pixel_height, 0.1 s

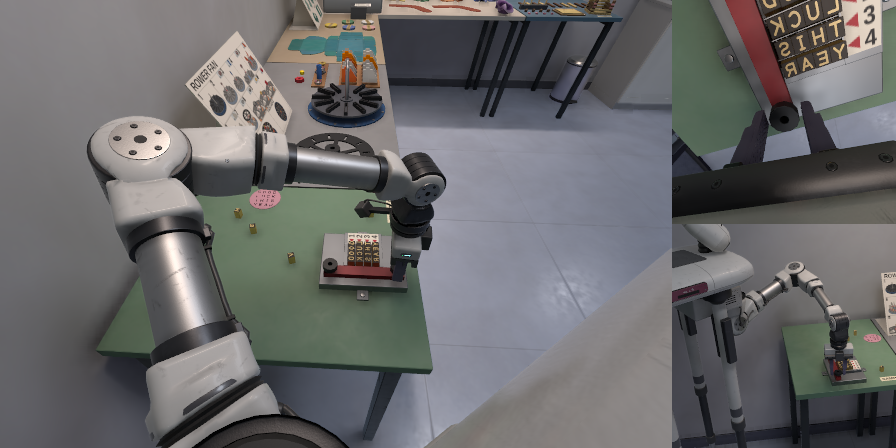R 128 519 380, 0 100 -1, 16 1 99, 38. Base. Camera 573, 0 72 69, 100 0 0

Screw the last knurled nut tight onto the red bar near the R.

R397266053500500500485 B500500500
